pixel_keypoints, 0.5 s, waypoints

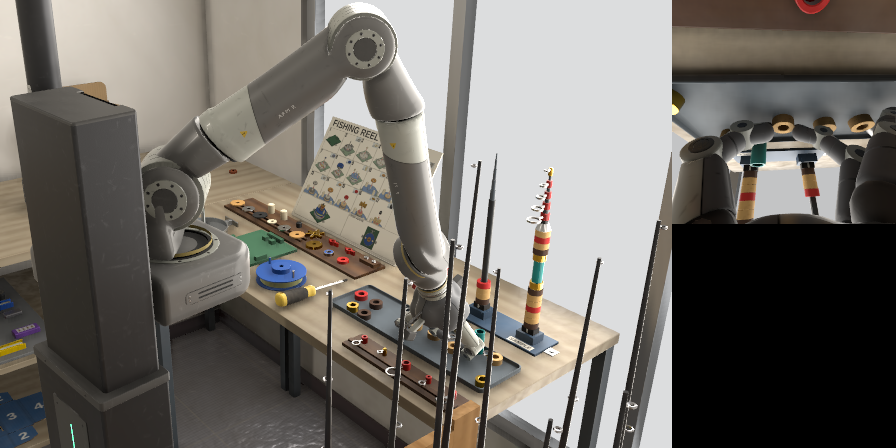R 236 241 1570, 30 69 66, -63 -38 68, 22, tips 0 -25 158, 30 123 158, 0 21 161, -30 125 157. Base. Camera 856, 1 -92 -39

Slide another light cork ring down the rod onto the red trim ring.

R603614497621674500611665494t500504498i500488510m500491495r500488510 B500500500
